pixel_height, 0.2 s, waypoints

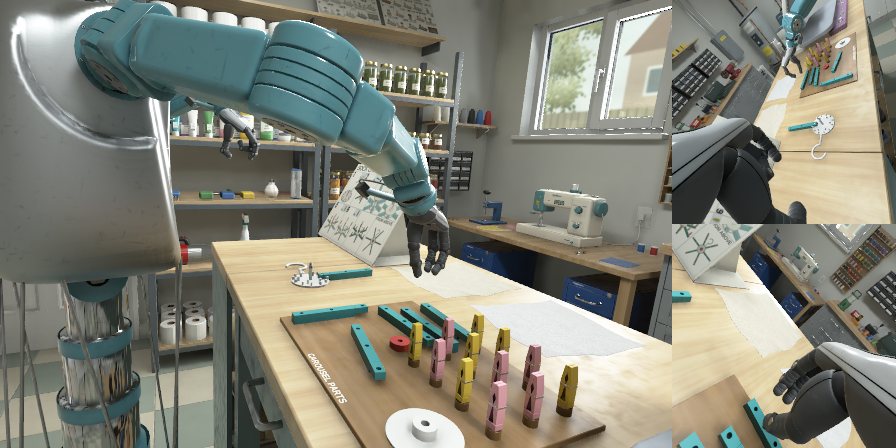R 177 211 713, 0 100 2, 76 -1 65, 23, tips 15 28 125, 21 66 126, 4 66 125. L -263 40 1101, 0 100 0, -93 0 38, 36, tips 15 -12 112, 15 -82 113, 6 -44 74. Base. Camera 316, 1 19 98, 100 -5 0

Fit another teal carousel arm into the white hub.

R447277103498531500501t500500500i500501500m500501500 L239158276t500500501i500500500m500500500 B500500500
